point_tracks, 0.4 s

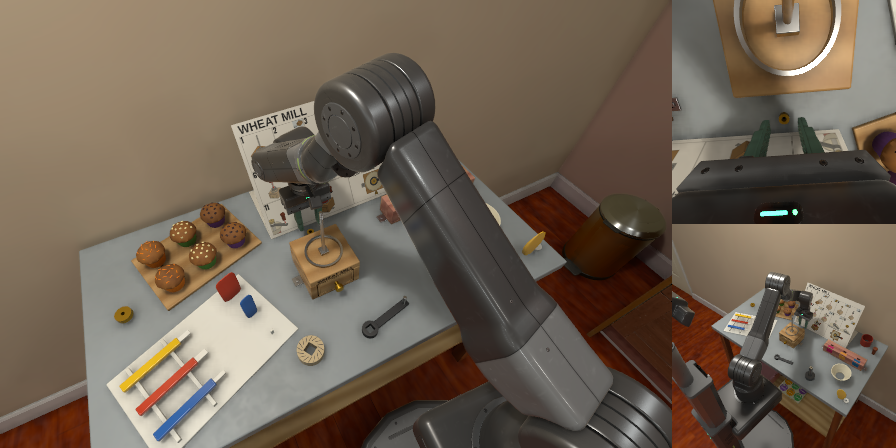R -67 -5 901, 5 67 74, -89 36 -27, 39. Base. Camera 764, -1 -62 -79
0: (303.0, 185.4, 0.813)
1: (319.1, 216.7, 0.909)
2: (297.9, 225.2, 0.894)
base: (0.000, 0.000, 0.000)

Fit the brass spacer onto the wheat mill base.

0: (304.3, 194.7, 0.839)
1: (319.8, 224.2, 0.936)
2: (299.2, 232.5, 0.920)
